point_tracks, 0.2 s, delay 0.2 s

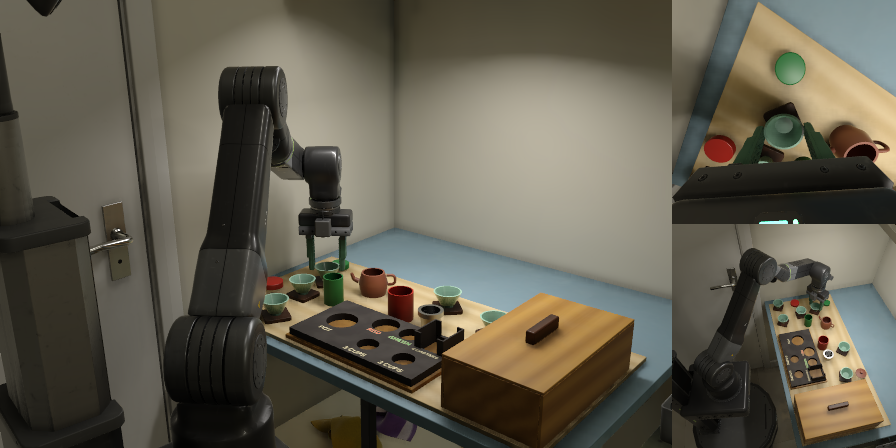R -19 88 1595, 3 95 31, 99 2 -16, 55. Base. Camera 641, -3 -95 -32
0: (324.5, 210.6, 1.558)
1: (309.3, 262.5, 1.601)
2: (343.2, 263.6, 1.589)
base: (0.000, 0.000, 0.000)

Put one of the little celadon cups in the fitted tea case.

0: (324.4, 207.1, 1.555)
1: (310.6, 259.2, 1.598)
2: (341.6, 260.2, 1.587)
